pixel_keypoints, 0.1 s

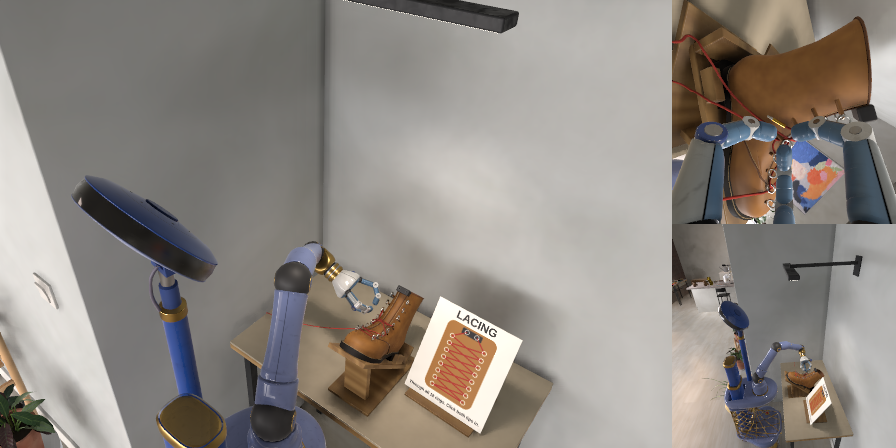R 114 258 1673, 74 67 -10, 39 -54 -75, 19, tips 0 -17 133, 15 9 132, -15 9 132. Base. Camera 2174, 2 -82 -57

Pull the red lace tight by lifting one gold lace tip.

R505593515533635506538622503t500500500i500500500m500500500 B500500500
